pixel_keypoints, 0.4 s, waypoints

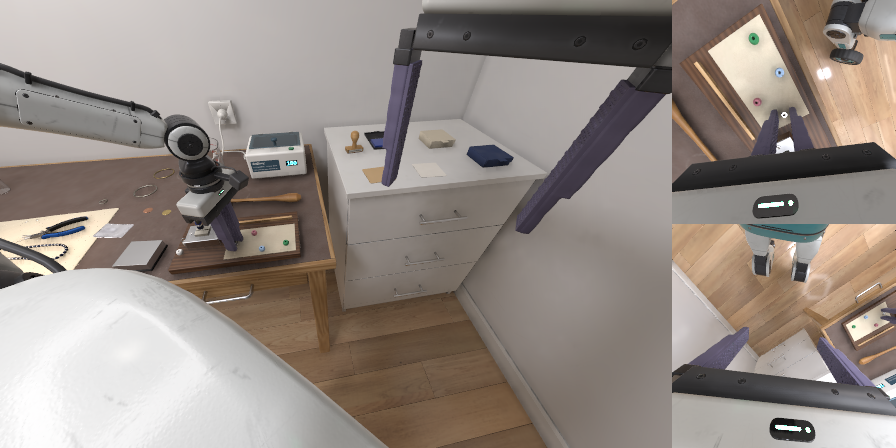R 123 -34 238, 0 72 69, -83 -39 40, 128. L -251 43 552, 0 72 69, -19 68 -71, 21. Camera 449, 0 -72 -69

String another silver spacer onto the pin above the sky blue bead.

R676239500 L380468500396531509401519491
